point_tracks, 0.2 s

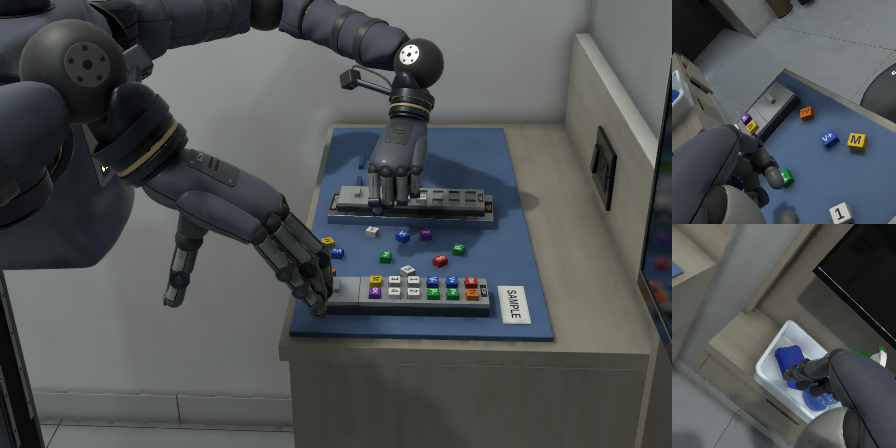R -75 56 720, 3 88 47, 100 -3 -1, 96, tips 15 -12 123, 21 106 124, 4 106 125, -13 107 122, -28 104 102. L 75 -17 1283, 2 90 44, 35 -42 84, 10, tips 18 -29 107, 18 -65 108, 6 -43 74, -10 -40 65, -21 -39 59. Base. Camera 643, -3 -88 -47
0: (232.3, 156.7, 0.665)
1: (174.0, 292.8, 0.721)
2: (314.8, 289.2, 0.720)
3: (0.015, -0.012, 0.123)
4: (0.021, 0.106, 0.124)
5: (0.004, 0.106, 0.125)
6: (-0.013, 0.107, 0.122)
7: (-0.028, 0.104, 0.102)
10: (386.3, 133.7, 1.231)
11: (389.1, 207.0, 1.295)
12: (383.0, 215.2, 1.271)
13: (0.018, -0.029, 0.107)
14: (0.018, -0.065, 0.108)
15: (0.006, -0.043, 0.074)
16: (-0.010, -0.040, 0.065)
17: (-0.021, -0.039, 0.059)
base: (0.000, 0.000, 0.000)

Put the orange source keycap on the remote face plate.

0: (231.8, 157.2, 0.665)
1: (173.6, 293.2, 0.721)
2: (314.4, 289.6, 0.720)
10: (362.7, 145.7, 1.195)
11: (367.9, 220.6, 1.259)
12: (358.0, 228.8, 1.236)
13: (0.018, -0.029, 0.106)
14: (0.018, -0.065, 0.107)
15: (0.006, -0.043, 0.075)
